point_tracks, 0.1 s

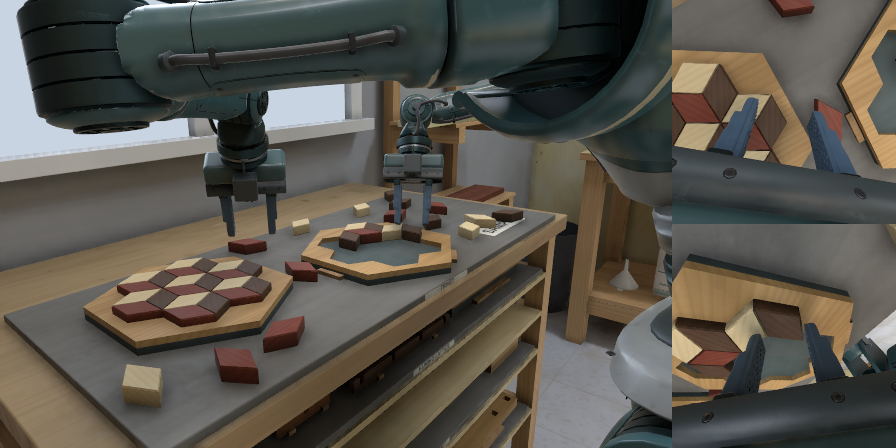R 143 -11 931, -6 99 -16, 98 3 -20, 41. L -130 3 758, -3 78 62, 99 -6 11, 51. Base. Camera 314, -2 -96 -28
0: (413.0, 156.3, 0.950)
1: (394.5, 216.9, 0.937)
2: (426.8, 217.8, 0.925)
10: (243.5, 157.3, 0.684)
11: (273.6, 223.5, 0.762)
12: (227.2, 226.1, 0.754)
base: (0.000, 0.000, 0.000)

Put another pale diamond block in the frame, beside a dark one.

0: (414.1, 148.7, 0.949)
1: (395.7, 209.5, 0.938)
2: (428.0, 210.4, 0.927)
10: (252.5, 153.8, 0.715)
11: (280.5, 217.7, 0.793)
12: (236.0, 220.2, 0.785)
